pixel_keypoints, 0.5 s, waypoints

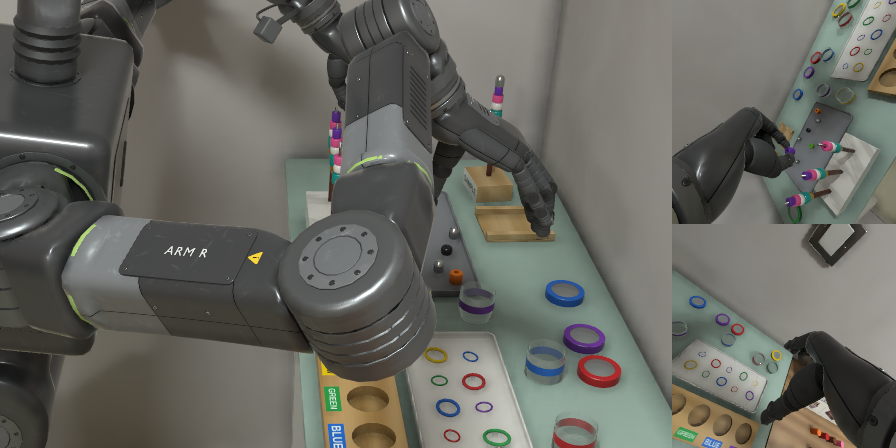R 142 -9 1123, -4 88 48, 100 0 8, 96, tips 15 -12 123, 21 106 124, 4 106 125, -13 107 122, -28 104 102. L 34 -151 1517, 5 74 68, -94 -20 29, 1, tips 15 -35 124, 16 -59 126, 7 -44 71, -10 -41 63, -22 -39 57. Base. Camera 1584, 4 -87 -48

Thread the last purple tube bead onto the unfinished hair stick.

R653320500583484500696485500 L504223481502336481513340481t501497500i500504499m500500500r500500499l500500500 B500500500
